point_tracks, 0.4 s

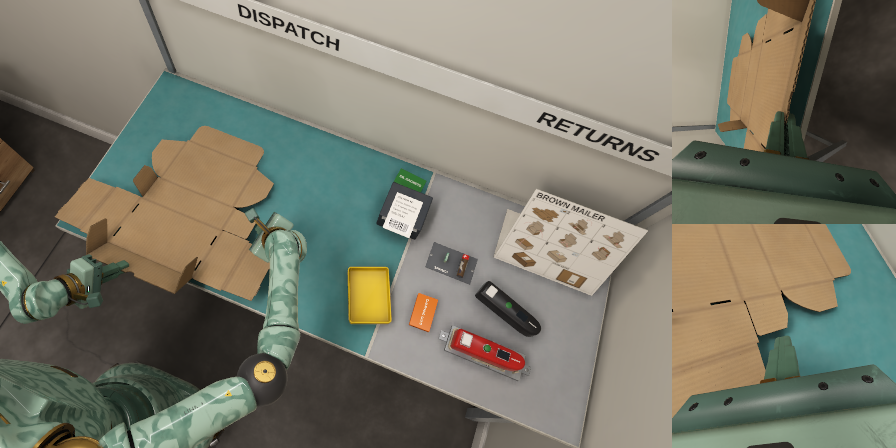R -194 14 1216, -41 -19 89, 55 -84 7, 0. L -521 105 1145, 49 -27 83, -29 85 45, 3. Base. Camera 1235, 5 -37 -93
0: (273.3, 238.4, 1.109)
1: (257.8, 231.5, 1.215)
2: (262.1, 225.0, 1.217)
10: (74.6, 285.0, 1.045)
11: (120.9, 269.9, 1.150)
12: (121.7, 262.4, 1.140)
base: (0.000, 0.000, 0.000)

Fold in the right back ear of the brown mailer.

0: (278.3, 238.8, 1.124)
1: (262.6, 230.8, 1.230)
2: (267.0, 224.5, 1.232)
10: (73.1, 288.9, 1.046)
11: (120.0, 270.2, 1.146)
12: (120.3, 263.8, 1.136)
